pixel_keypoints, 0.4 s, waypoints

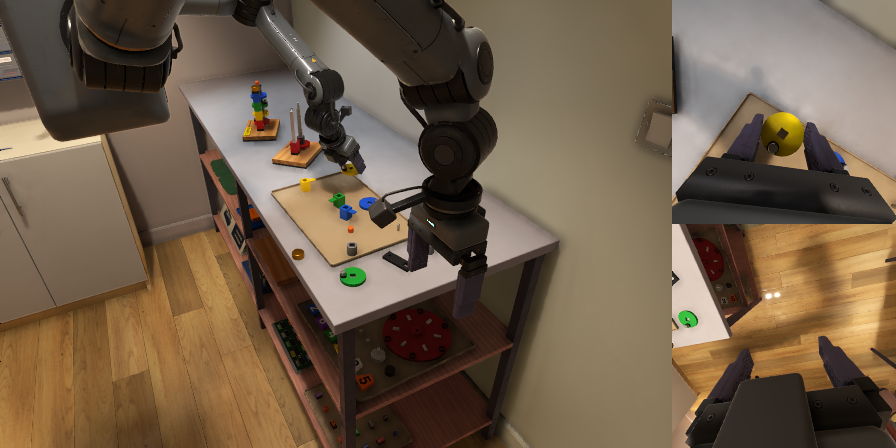R 141 80 630, 3 82 57, 43 50 -75, 94. L 45 -168 1318, 38 44 81, 76 35 -54, 57. Base. Camera 686, -3 -82 -57

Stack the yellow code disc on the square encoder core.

R611476500578552500629627500 L481339534508389514498376520 B500500500
